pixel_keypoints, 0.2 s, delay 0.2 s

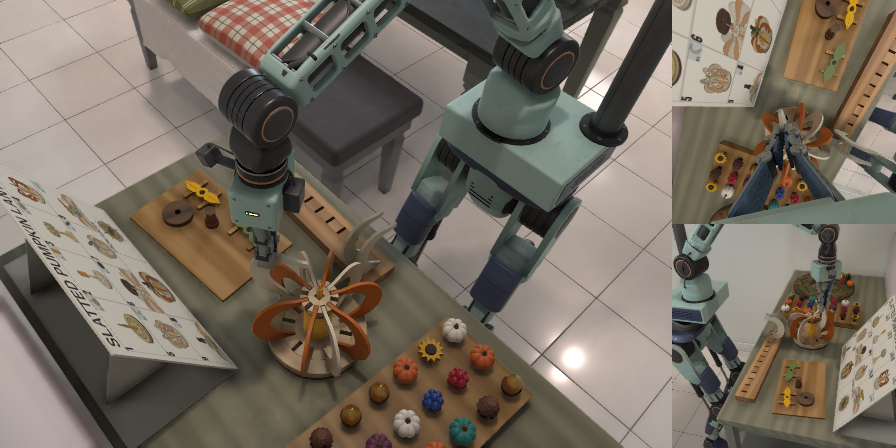R -100 45 876, -5 61 79, 21 -76 61, 4. Base. Camera 939, 6 -61 -79

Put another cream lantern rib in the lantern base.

R430506558431583554434568550 B500500500
